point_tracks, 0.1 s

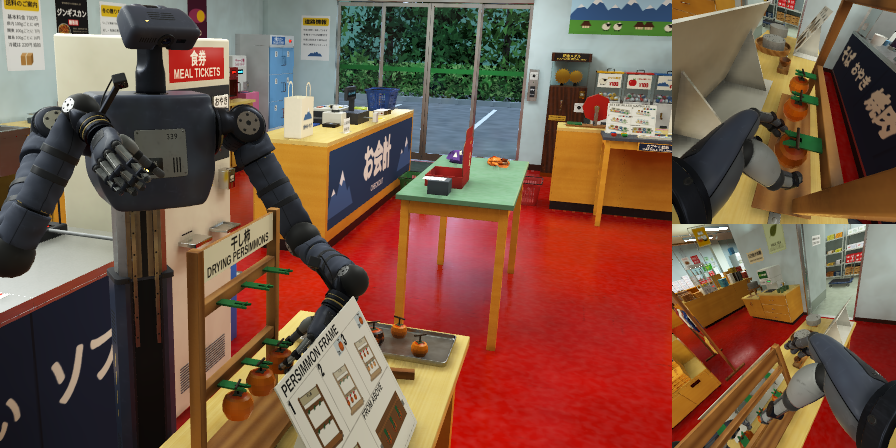R -341 -88 1271, 76 64 12, 1 17 -98, 96, tips 15 -12 123, 21 106 124, 4 106 125, -13 107 122, -28 104 102. L -105 280 1452, -74 65 15, -12 -35 93, 66, tips 15 -6 124, 24 -87 125, 6 -87 125, -10 -41 64, -21 -39 57. Base. Camera 771, 3 -97 -25
0: (97.8, 132.6, 1.257)
1: (157.9, 171.8, 1.328)
2: (141.6, 178.5, 1.214)
3: (0.015, -0.012, 0.123)
4: (0.021, 0.106, 0.124)
5: (0.004, 0.106, 0.125)
6: (-0.013, 0.107, 0.122)
7: (-0.028, 0.104, 0.102)
10: (327.3, 319.8, 1.435)
11: (283.9, 345.3, 1.492)
12: (286.2, 367.0, 1.412)
13: (0.015, -0.006, 0.124)
14: (0.024, -0.087, 0.125)
15: (0.006, -0.087, 0.125)
16: (-0.010, -0.041, 0.064)
17: (-0.021, -0.039, 0.057)
base: (0.000, 0.000, 0.000)

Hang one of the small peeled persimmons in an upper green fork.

0: (97.9, 132.6, 1.257)
1: (158.0, 171.8, 1.328)
2: (141.7, 178.5, 1.214)
10: (339.3, 312.1, 1.447)
11: (295.1, 338.1, 1.502)
12: (299.5, 359.4, 1.421)
13: (0.016, -0.006, 0.124)
14: (0.024, -0.088, 0.125)
15: (0.006, -0.088, 0.125)
16: (-0.010, -0.041, 0.066)
17: (-0.021, -0.039, 0.059)
